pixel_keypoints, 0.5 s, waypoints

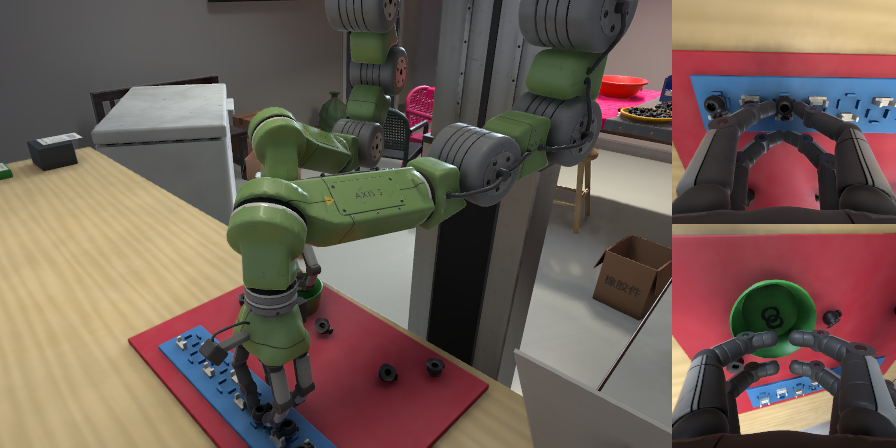R -82 113 782, 4 98 19, 67 11 -74, 10, tips 18 -13 130, 18 13 131, -18 13 131, -18 -13 131. L -80 226 601, -4 91 42, -69 -33 65, 16, tips 19 16 146, 18 -16 146, -18 -6 143, -18 6 144. Base. Camera 508, 0 -89 -45

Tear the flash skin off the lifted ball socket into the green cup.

R425458454432567456444571450t500500500i500500500m500500500r500500500 L435647500427748503446776497t500503500i500497500m500497500r500503500 B500500500
